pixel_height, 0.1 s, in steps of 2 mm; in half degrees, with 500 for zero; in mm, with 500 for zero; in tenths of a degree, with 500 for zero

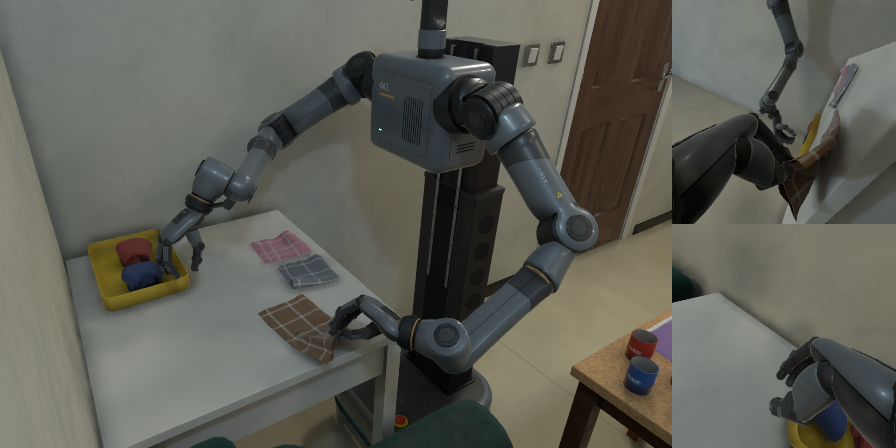R -341 591 932, 5 99 -9, -83 -1 -55, 26, tips 17 25 123, 25 68 125, 6 68 125, -14 68 121. L 12 629 766, -80 58 10, 40 66 -64, 0, tips 16 -37 124, 24 -52 125, 6 -49 125, -13 -47 121. Base. Camera 1477, 0 46 89, 100 0 0

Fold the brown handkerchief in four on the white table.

R184267443500500500501t500499501i500500500m500500500r499501500 L335316435486500492501t503478492i499515494m500506497r500500500 B500500500
